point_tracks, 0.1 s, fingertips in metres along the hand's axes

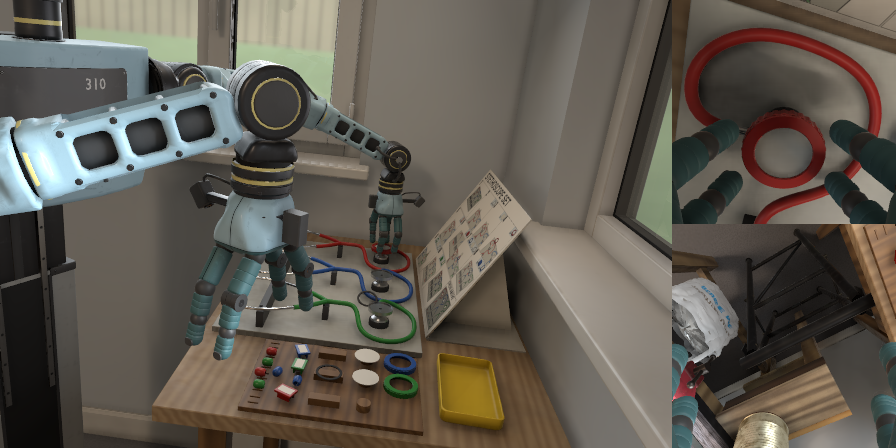R -84 94 580, -10 95 31, 54 -21 81, 112, tips 19 -66 131, 19 66 131, -19 66 131, -19 -66 131. L 119 48 1402, -10 95 31, 18 32 -93, 54, tips 19 35 131, 19 -35 131, -19 -35 131, -19 35 131. Base. Camera 522, 9 -95 -31
0: (260.0, 203.1, 0.543)
1: (207.7, 337.7, 0.527)
2: (292.2, 293.6, 0.634)
3 thumb: (0.019, -0.066, 0.131)
4 index: (0.019, 0.066, 0.131)
5 middle: (-0.019, 0.066, 0.131)
6 ring: (-0.019, -0.066, 0.131)
10: (388.3, 196.0, 1.364)
11: (386.2, 247.3, 1.367)
12: (378.6, 236.9, 1.436)
13 thumb: (0.019, 0.035, 0.131)
14 index: (0.019, -0.035, 0.131)
15 middle: (-0.019, -0.035, 0.131)
16 ring: (-0.019, 0.035, 0.131)
base: (0.000, 0.000, 0.000)

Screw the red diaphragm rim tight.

0: (259.9, 203.1, 0.543)
1: (207.7, 337.7, 0.527)
2: (292.2, 293.6, 0.634)
10: (388.3, 196.2, 1.364)
11: (394.1, 246.6, 1.379)
12: (371.1, 237.7, 1.425)
15 middle: (-0.019, -0.036, 0.131)
16 ring: (-0.019, 0.036, 0.131)
